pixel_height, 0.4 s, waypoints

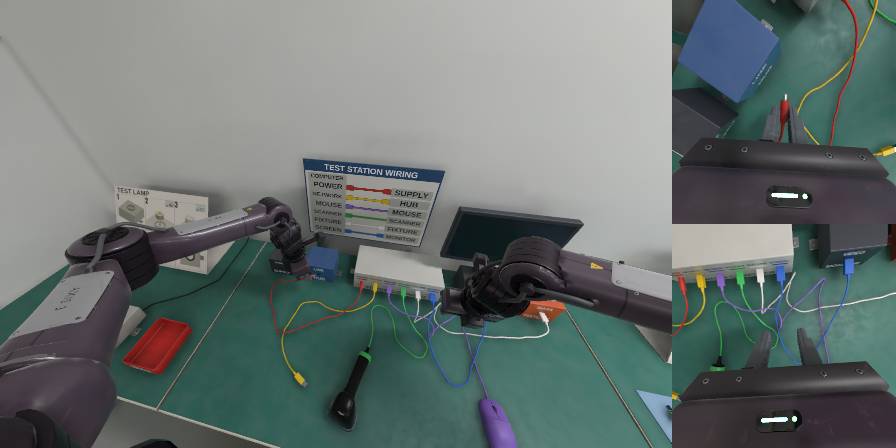R 296 530 296, 7 94 34, 98 0 -22, 36. L -96 604 468, 18 98 12, 35 5 -94, 11. Base. Camera 709, 0 63 77, 100 0 0

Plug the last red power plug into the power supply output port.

R453311180500500500500 L286273098497444498490 B500500500
